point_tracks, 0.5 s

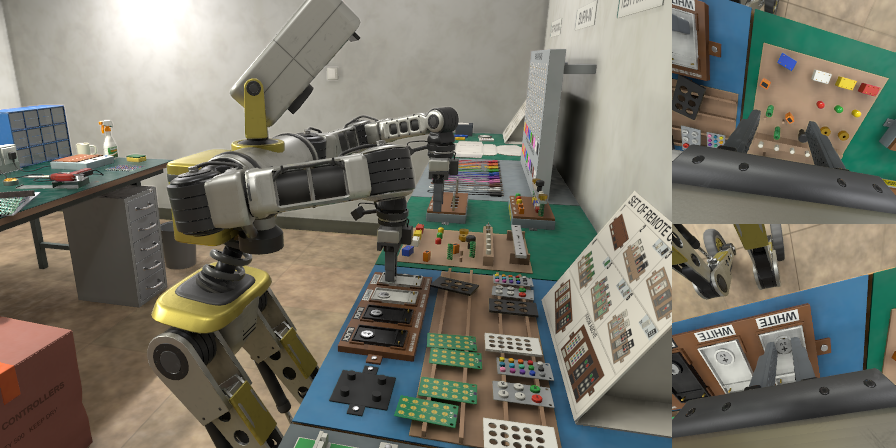R 125 112 1184, 1 95 31, 26 -30 92, 21. L 261 -53 1326, 1 95 30, 25 -30 92, 63. Base. Camera 1300, -1 -95 -30
0: (391.2, 222.2, 1.147)
1: (388.5, 275.8, 1.166)
2: (391.5, 268.9, 1.203)
10: (439.5, 155.4, 1.290)
11: (438.2, 198.0, 1.365)
12: (436.1, 206.5, 1.288)
base: (0.000, 0.000, 0.000)

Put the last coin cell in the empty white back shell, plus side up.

0: (391.2, 221.3, 1.147)
1: (388.2, 275.5, 1.162)
2: (391.6, 267.6, 1.205)
10: (439.5, 155.5, 1.290)
11: (438.3, 198.0, 1.365)
12: (436.1, 206.5, 1.288)
base: (0.000, 0.000, -0.001)
